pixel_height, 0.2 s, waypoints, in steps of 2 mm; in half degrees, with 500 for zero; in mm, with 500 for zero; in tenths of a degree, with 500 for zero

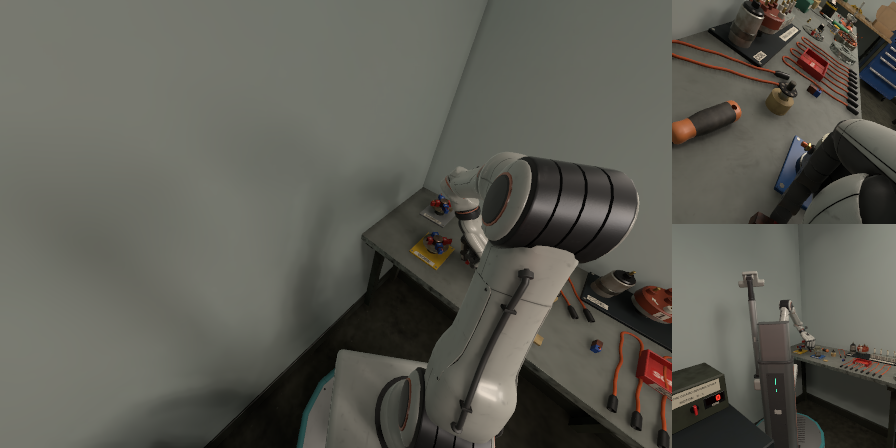R 459 644 431, 2 100 2, 68 0 -74, 0, tips 22 51 176, 23 78 178, 9 62 96, -14 58 85, -30 57 76. Base. Camera 1484, 0 73 68, 100 0 0

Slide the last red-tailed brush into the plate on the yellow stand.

R472250444509505497500t502517495i503483494m500500496r499501497l500501497
